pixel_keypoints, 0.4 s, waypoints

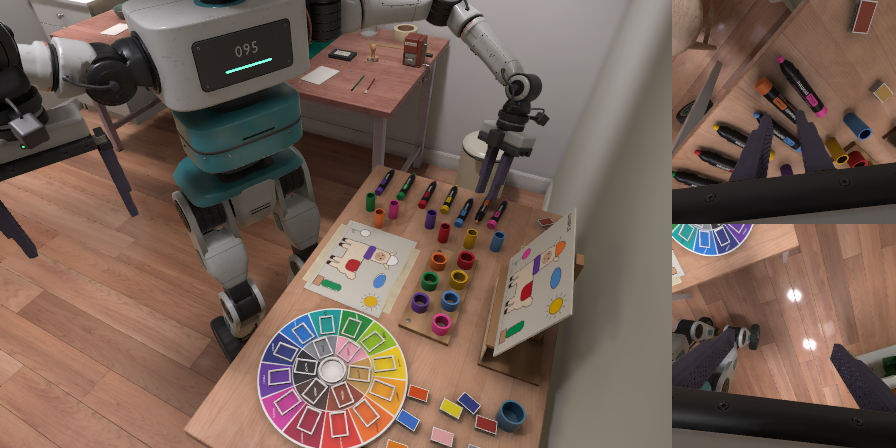R -368 3 615, 2 72 70, -81 42 -41, 128. L 382 -82 1078, -16 87 47, 44 49 -76, 30. Base. Camera 759, -2 -72 -70

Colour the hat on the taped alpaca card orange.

R205399500 L670380527660452519645443500 B500500500
